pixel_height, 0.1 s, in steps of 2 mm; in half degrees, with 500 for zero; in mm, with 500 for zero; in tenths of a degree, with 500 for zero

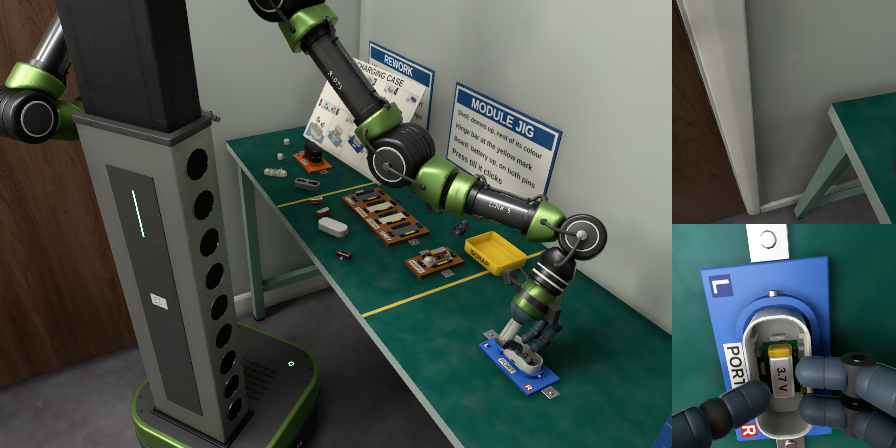R 345 715 673, 1 100 -1, 89 -1 45, 13, tips 0 -16 129, 12 15 131, -12 15 131. L -425 603 1465, -12 57 81, 99 0 15, 126, tips 0 75 145, 12 -74 147, -12 -74 147. Base. Camera 1551, 0 55 83, 100 -1 0

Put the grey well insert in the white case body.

R524342425500500500501t500501500i500500500m500500500 L190119474 B500500500
